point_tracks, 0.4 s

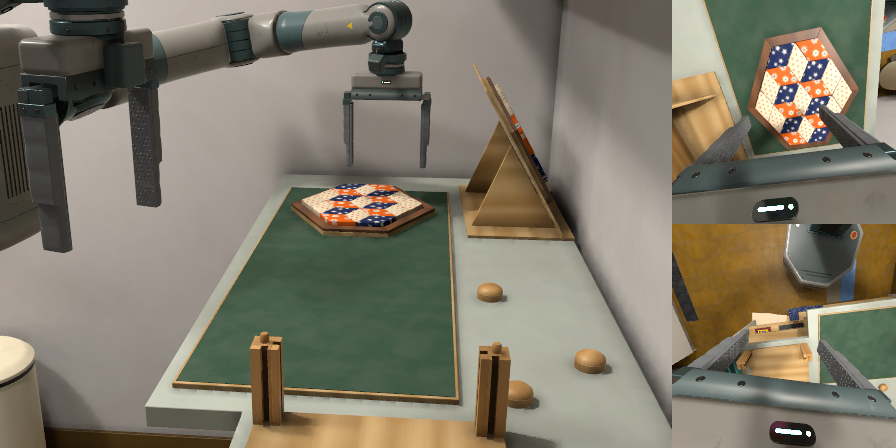R -215 -10 762, 0 95 32, 37 -30 88, 128. L 96 -123 1556, 1 95 32, -99 -4 14, 128. Base. Camera 500, 0 -95 -32
0: (93.1, 84.5, 0.723)
1: (52.1, 237.9, 0.696)
2: (149.9, 191.7, 0.827)
10: (386.0, 96.2, 1.517)
11: (346.9, 157.6, 1.566)
12: (424.1, 159.9, 1.545)
base: (0.000, 0.000, 0.000)

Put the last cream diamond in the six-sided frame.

0: (93.1, 84.5, 0.723)
1: (52.1, 237.8, 0.696)
2: (149.9, 191.7, 0.827)
10: (370.8, 75.5, 1.510)
11: (335.1, 134.9, 1.581)
12: (405.9, 142.9, 1.517)
